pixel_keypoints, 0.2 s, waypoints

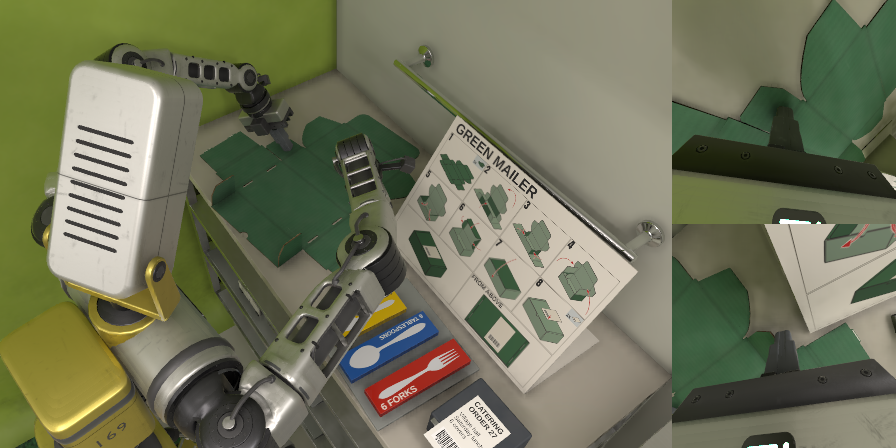R 92 -31 1292, 27 47 84, 33 78 -54, 0. L -117 -187 1458, 43 60 68, 85 -2 -52, 0. Base. Camera 1036, 0 -63 -78

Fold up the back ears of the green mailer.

R521422498531455502534467504 L424329503454383501445384504 B500500500
